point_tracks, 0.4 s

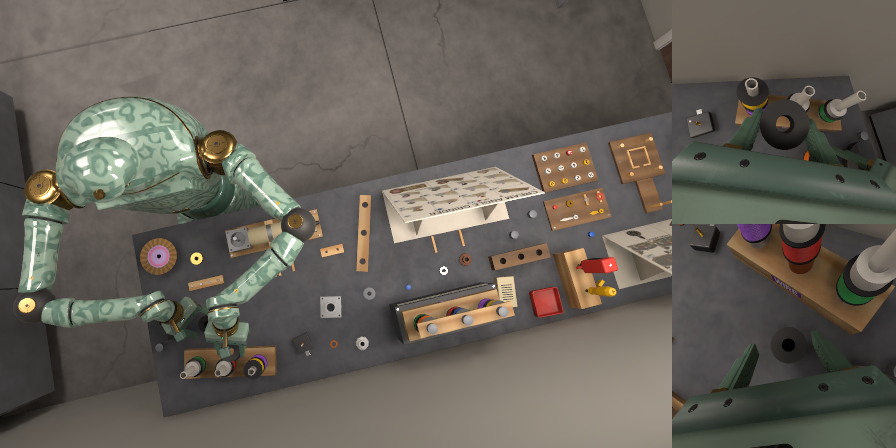R -431 323 1292, 41 43 80, -63 77 -9, 74. L -307 373 1169, -7 75 66, -100 -10 0, 57. Base. Camera 1405, 1 -12 -99
0: (174.8, 313.5, 1.196)
1: (211.7, 311.4, 1.296)
2: (192.3, 334.4, 1.287)
10: (225.7, 326.6, 1.090)
11: (217.1, 348.9, 1.169)
12: (243.2, 351.4, 1.169)
base: (0.000, 0.000, 0.000)

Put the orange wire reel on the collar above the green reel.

0: (175.9, 313.7, 1.202)
1: (212.4, 311.6, 1.303)
2: (193.2, 334.5, 1.294)
10: (226.0, 326.4, 1.089)
11: (219.1, 349.0, 1.168)
12: (241.9, 351.2, 1.168)
